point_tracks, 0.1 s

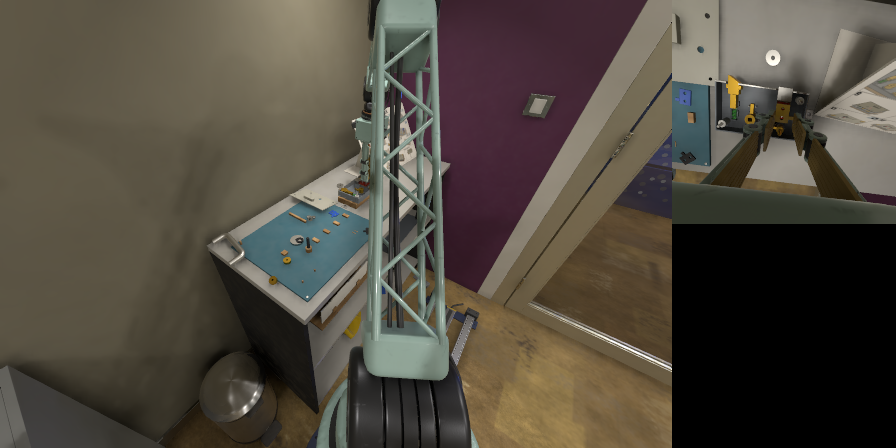R 140 -220 1123, -1 78 63, 61 -50 62, 35. Head -53 39. Camera 618, 0 -77 -63
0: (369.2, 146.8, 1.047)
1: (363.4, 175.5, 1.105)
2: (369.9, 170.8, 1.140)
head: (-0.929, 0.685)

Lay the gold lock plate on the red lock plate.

0: (369.0, 147.8, 1.049)
1: (363.6, 176.1, 1.110)
2: (369.5, 171.8, 1.140)
head: (-0.928, 0.683)
